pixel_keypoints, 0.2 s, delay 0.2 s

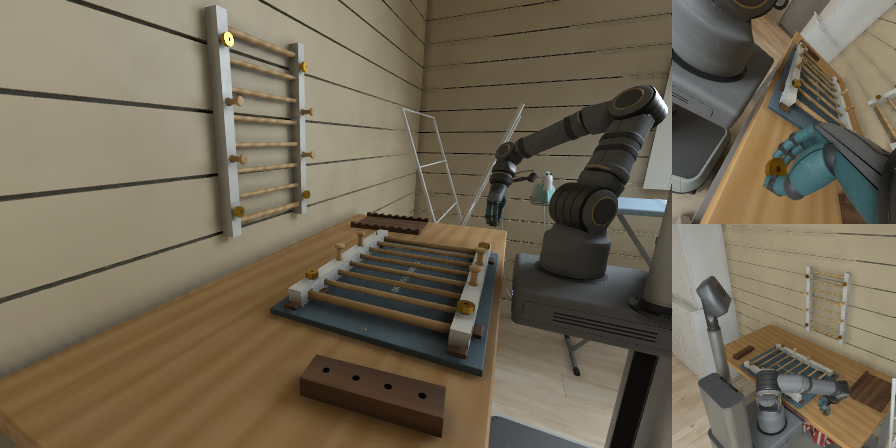R 494 -9 1022, 9 94 32, -73 29 -62, 20, tips 13 22 105, 21 54 105, 6 55 105. Base. Camera 309, 0 -97 -24

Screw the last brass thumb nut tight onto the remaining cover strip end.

R663388476662447472659449481t501508498i499496499m500495498 B500500500
